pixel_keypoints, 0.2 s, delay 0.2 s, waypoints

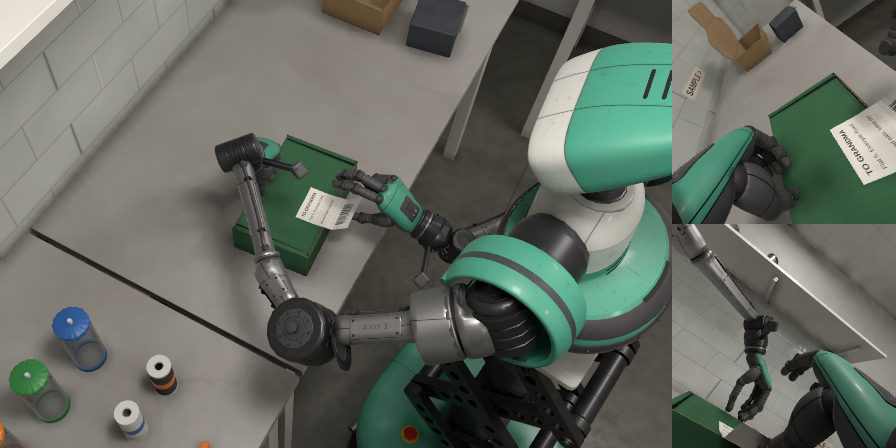R 21 -49 1407, -87 -19 45, -25 -62 -74, 86, tips 15 -7 123, 23 94 125, 6 94 125, -10 40 66, -21 39 59. L -137 -81 1474, -9 58 81, -26 77 -58, 24, tips 15 -27 124, 21 -67 125, 4 -66 125, -12 -67 122, -27 -69 109. Base. Camera 1321, 6 -52 -85

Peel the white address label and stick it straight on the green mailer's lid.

R564455478510464478497411481t500507501i500500500m500500500r500500500l500500500 L430378503426454501434426503t500500500i500499501m500500501l500500500 B500500500
